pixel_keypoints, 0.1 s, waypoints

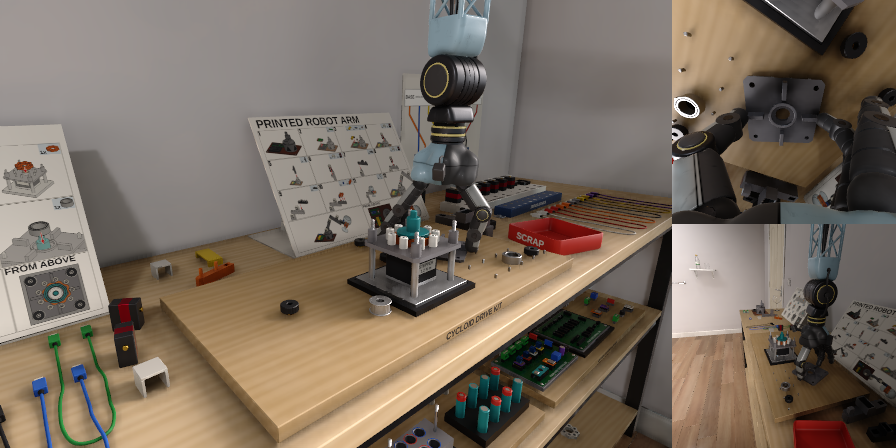R 194 24 771, -1 96 29, -92 -13 38, 94, tips 0 -61 176, 30 107 171, 0 56 178, -30 103 173. Camera 293, -1 -96 -29

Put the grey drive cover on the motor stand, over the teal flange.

R607393476629497480574486475t500523499i500502499m500467496r500495502
